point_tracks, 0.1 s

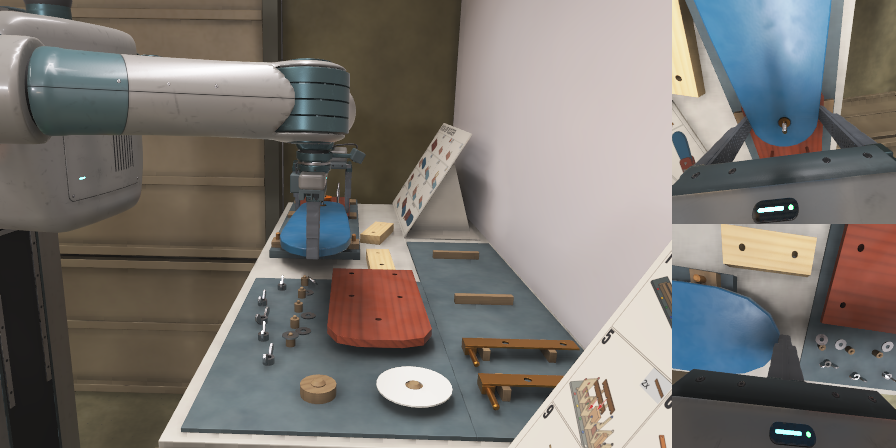R -47 57 1096, -3 97 23, -3 23 -97, 0. L -38 -47 1506, -1 91 41, -100 -2 2, 123. Base. Camera 360, 2 -97 -24
0: (312.7, 192.5, 1.068)
1: (312.1, 250.1, 1.106)
2: (311.4, 252.9, 1.087)
10: (321.4, 164.4, 1.457)
11: (295.4, 205.5, 1.508)
12: (347.2, 206.6, 1.505)
base: (0.000, 0.000, 0.000)

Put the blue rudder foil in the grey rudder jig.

0: (312.4, 192.5, 1.070)
1: (312.0, 249.8, 1.109)
2: (311.4, 252.7, 1.089)
10: (321.3, 164.6, 1.455)
11: (297.1, 205.8, 1.505)
12: (345.3, 206.9, 1.503)
